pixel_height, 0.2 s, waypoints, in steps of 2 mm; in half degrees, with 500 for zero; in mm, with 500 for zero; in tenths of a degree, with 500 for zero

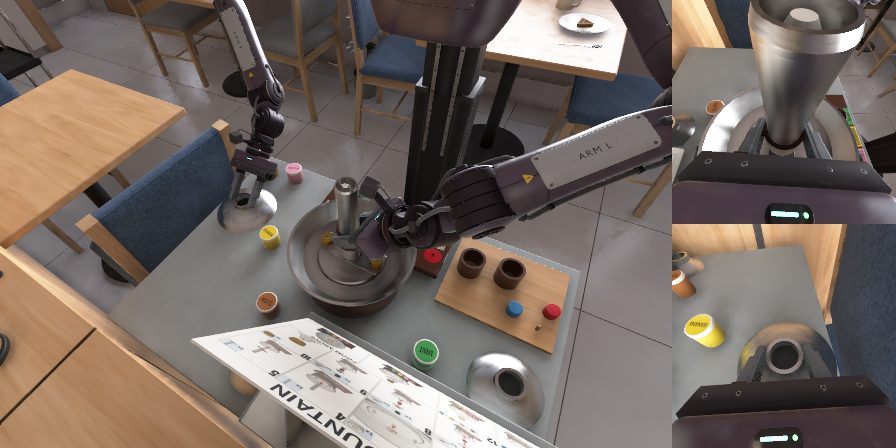R -300 655 612, -40 64 -66, -86 0 51, 51. L -20 535 401, -61 64 46, 60 0 80, 50. Base. Camera 1455, -6 79 62, 100 8 0

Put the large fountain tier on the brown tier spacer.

R242198400500500500488 L348238447500500500489 B500500500
